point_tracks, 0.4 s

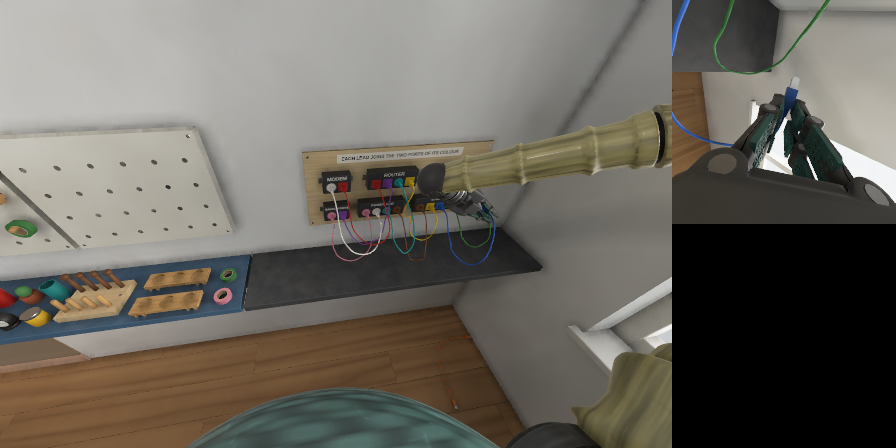R 447 -34 662, 85 33 41, 52 -63 -57, 12. Base. Camera 1433, 0 -76 -65
0: (460.9, 196.1, 0.613)
1: (481.3, 215.0, 0.671)
2: (491.1, 207.8, 0.653)
base: (0.000, 0.000, 0.000)

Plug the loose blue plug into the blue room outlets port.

0: (445.0, 200.0, 0.636)
1: (471.8, 206.1, 0.688)
2: (476.2, 200.9, 0.676)
